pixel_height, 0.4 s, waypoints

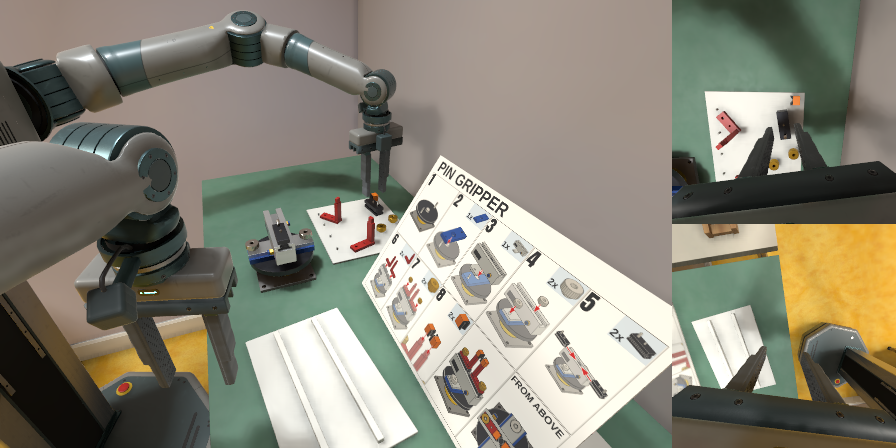R -175 371 258, 0 100 0, -100 0 -3, 64. L 88 447 851, -1 100 0, 89 0 46, 38. Base. Camera 519, -2 55 84, 100 3 0

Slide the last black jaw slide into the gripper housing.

R197371148 L373201033500500500500 B500500500
